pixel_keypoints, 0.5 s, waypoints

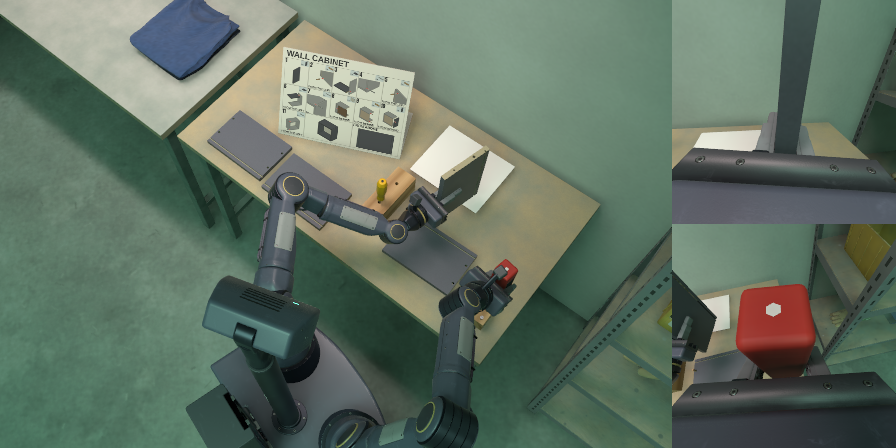R 401 136 1644, 61 -18 77, 65 66 -36, 42. L 338 -99 1954, 81 -54 23, 59 71 -39, 16. Base. Camera 1924, -4 -45 -89

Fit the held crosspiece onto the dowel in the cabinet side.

R643603499657573498673595500 L584481499620450501615443498 B438405619
